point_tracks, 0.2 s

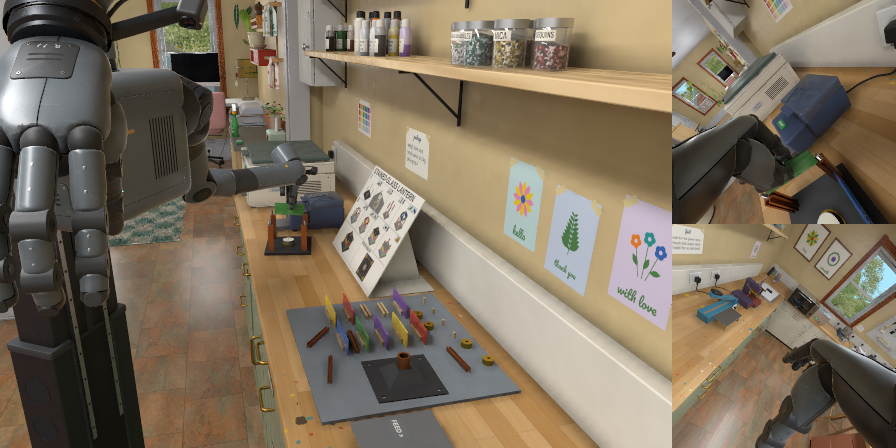R -161 15 358, -1 94 33, 19 32 -93, 96, tips 17 -13 122, 29 106 123, 6 107 125, -18 107 121. L -148 -66 1817, -4 92 40, 5 40 -92, 0, tips 16 -40 123, 24 -53 125, 6 -54 124, -14 -43 57. Base. Camera 660, 0 -95 -32
0: (63.9, 56.9, 0.319)
1: (110.0, 218.7, 0.412)
2: (69.4, 283.6, 0.304)
3: (0.017, -0.013, 0.122)
4: (0.029, 0.106, 0.123)
5: (0.006, 0.107, 0.125)
6: (-0.018, 0.107, 0.121)
10: (291.0, 169.4, 1.770)
11: (290.8, 204.6, 1.808)
12: (291.0, 202.4, 1.826)
13: (0.016, -0.040, 0.123)
14: (0.024, -0.053, 0.125)
15: (0.006, -0.054, 0.124)
16: (-0.014, -0.043, 0.057)
base: (0.000, 0.000, 0.000)

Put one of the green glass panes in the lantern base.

10: (290.4, 170.6, 1.771)
11: (290.8, 205.8, 1.809)
12: (290.9, 203.6, 1.828)
13: (0.020, -0.062, 0.113)
14: (0.023, -0.038, 0.119)
15: (0.006, -0.045, 0.119)
16: (-0.013, -0.043, 0.057)
